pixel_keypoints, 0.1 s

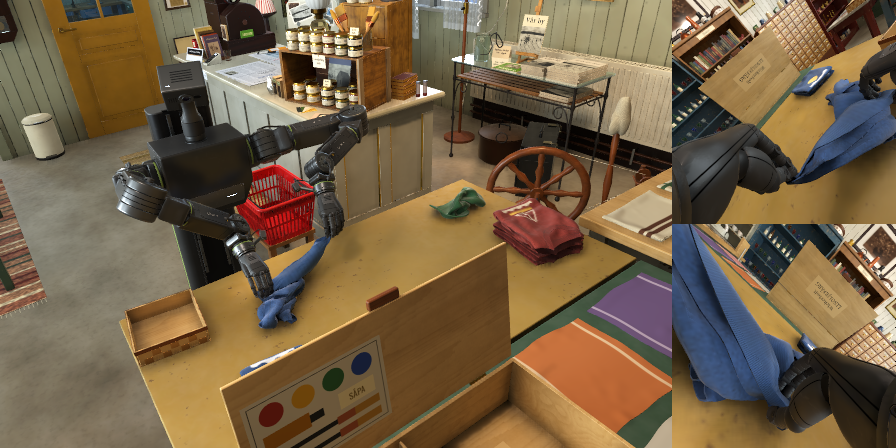R -192 187 1407, 23 93 27, 50 13 -86, 19, tips 12 22 104, 17 54 105, 3 53 106, -10 55 102, -23 58 92. L -20 29 1460, 12 93 34, -22 -31 93, 0, tips 10 -40 102, 18 -39 104, 3 -43 106, -11 -38 102, -23 -40 92. Base. Camera 888, -8 -85 -52

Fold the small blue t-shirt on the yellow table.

R420542500429599497433603503t500504500i500495500m500494500r500496500l500495500 L487454500t509467476i497520488m502513493r500499500
